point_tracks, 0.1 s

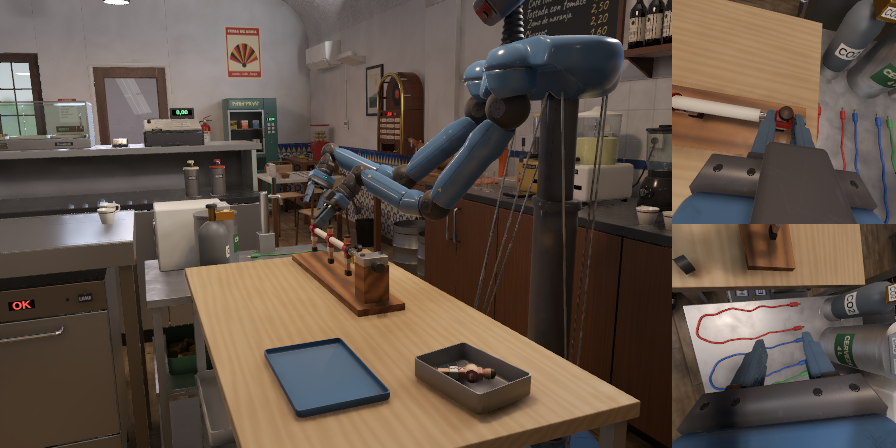R -86 -80 2077, -30 90 -30, -83 -40 -38, 50. L -63 -4 1839, -67 73 -12, -35 -17 92, 25. Base. Camera 483, -2 -98 -19
0: (322.0, 174.5, 2.114)
1: (320.1, 205.8, 2.090)
2: (304.6, 198.2, 2.064)
10: (340.1, 196.0, 1.854)
11: (314.3, 220.6, 1.860)
12: (318.6, 222.9, 1.818)
base: (0.000, 0.000, 0.000)

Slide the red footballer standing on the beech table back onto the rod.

0: (322.1, 174.4, 2.114)
1: (320.2, 205.7, 2.091)
2: (304.7, 198.1, 2.064)
10: (342.2, 196.9, 1.836)
11: (317.3, 222.4, 1.831)
12: (319.3, 223.4, 1.812)
